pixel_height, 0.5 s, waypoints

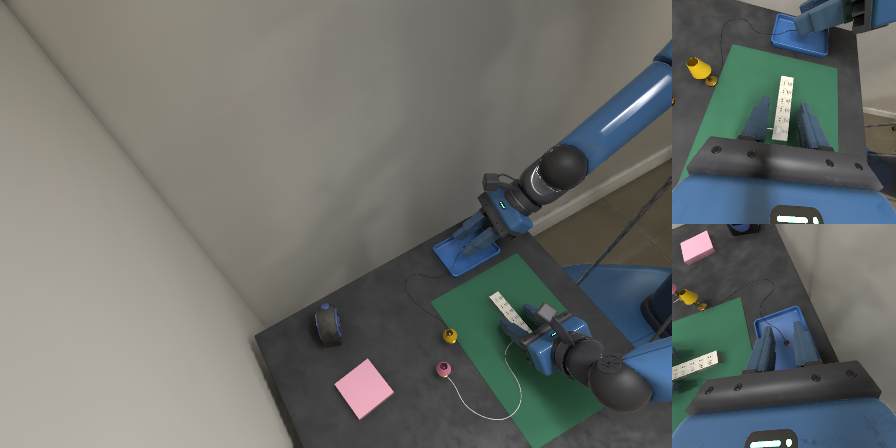R 108 874 494, -73 64 -22, -29 0 96, 28. L 179 880 331, -37 64 67, 88 0 48, 40. Camera 911, -14 83 54, 99 17 0

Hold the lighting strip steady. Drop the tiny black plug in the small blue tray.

R487211120500500500532 L542319112500500500520
